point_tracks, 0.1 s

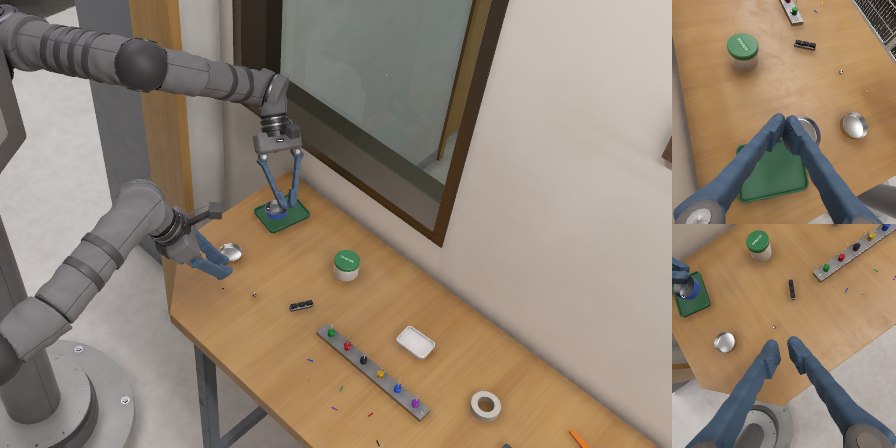R -223 83 1564, 44 45 77, 34 72 -61, 11. L -108 -46 1790, 15 98 13, -94 18 -28, 0. Camera 1386, 8 -67 -74
0: (183.9, 238.8, 1.471)
1: (218.3, 259.9, 1.573)
2: (222.3, 271.9, 1.554)
10: (277.9, 148.5, 1.775)
11: (282.1, 202.9, 1.787)
12: (290.8, 201.3, 1.793)

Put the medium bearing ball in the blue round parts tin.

0: (182.5, 240.5, 1.468)
1: (217.2, 261.5, 1.571)
2: (221.1, 273.5, 1.552)
10: (271.8, 146.0, 1.796)
11: (283.0, 198.4, 1.817)
12: (290.8, 195.6, 1.825)
